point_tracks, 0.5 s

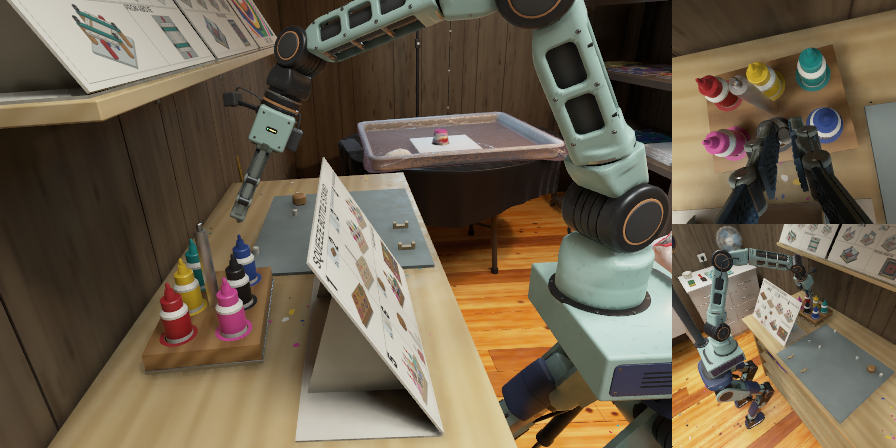R -169 -31 799, -40 88 26, -10 -32 94, 13. Base. Camera 1342, -7 -91 -40
0: (264.6, 143.1, 0.768)
1: (239.3, 208.2, 0.784)
2: (241.1, 202.8, 0.815)
base: (0.000, 0.000, 0.000)

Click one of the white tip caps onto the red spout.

0: (221.5, 174.0, 0.676)
1: (189.5, 242.8, 0.700)
2: (194.1, 235.2, 0.727)
